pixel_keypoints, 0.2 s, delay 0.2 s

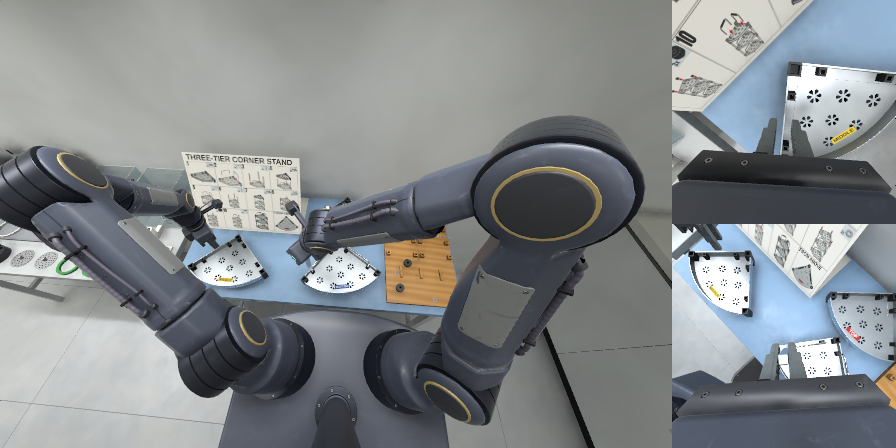R -91 69 632, -31 25 92, 69 -61 40, 11. L -438 66 799, 0 55 84, 65 63 -42, 20. Base. Camera 785, 0 -55 -84

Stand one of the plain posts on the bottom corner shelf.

R470548566459560556464553550 L360499500 B500500500
